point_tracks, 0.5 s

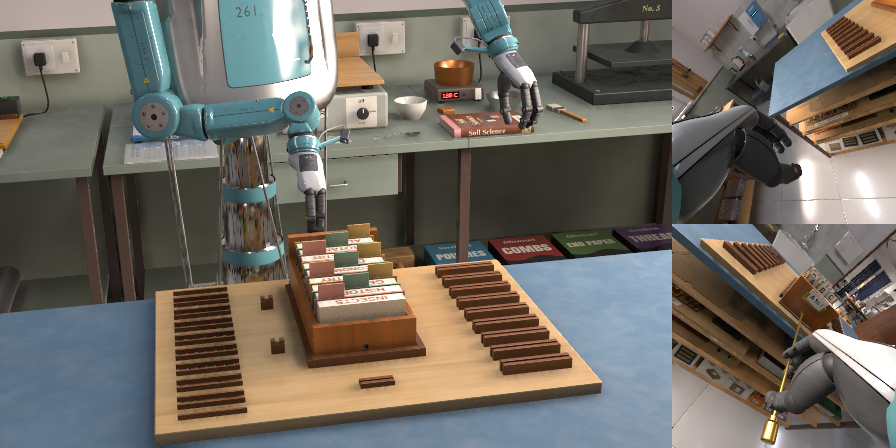R -39 2 1832, 3 93 35, 7 35 -93, 49, tips 14 21 124, 21 100 126, 5 70 125. L 369 -212 1963, 3 94 35, -57 -27 77, 29, tips 15 -25 124, 21 -69 125, 4 -69 125. Base. Camera 690, -3 -93 -36
0: (312.4, 164.0, 1.789)
1: (313.8, 217.8, 1.864)
2: (315.6, 230.5, 1.799)
3: (0.014, 0.021, 0.124)
4: (0.021, 0.100, 0.126)
5: (0.005, 0.070, 0.125)
10: (517.5, 60.9, 1.920)
11: (506.7, 117.0, 1.982)
12: (523.9, 121.6, 1.944)
13: (0.015, -0.025, 0.124)
14: (0.021, -0.069, 0.125)
15: (0.004, -0.069, 0.125)
base: (0.000, 0.000, 0.000)

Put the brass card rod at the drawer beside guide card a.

0: (316.4, 170.0, 1.752)
1: (317.7, 224.8, 1.826)
2: (319.6, 237.7, 1.763)
3: (0.011, 0.022, 0.123)
4: (0.016, 0.102, 0.125)
5: (0.007, 0.070, 0.125)
15: (0.004, -0.068, 0.125)
